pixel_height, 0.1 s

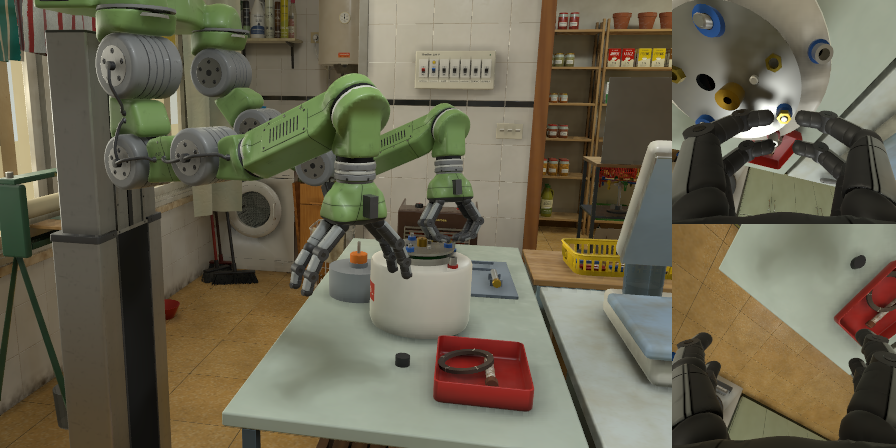R 28 274 870, 0 100 1, 87 0 50, 126, tips 19 -85 140, 18 85 140, -18 85 140, -18 -85 140. L 250 315 1262, 5 98 -19, 98 -1 22, 20, tips 19 18 130, 18 -18 130, -18 -18 131, -18 18 130. Base. Camera 503, 0 21 98, 100 -1 0

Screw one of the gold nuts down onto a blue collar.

R352279228t500500500i500500500m500500500r500500501 L454242188500445500499t500501500i500500500m500500500r500500500 B500500500
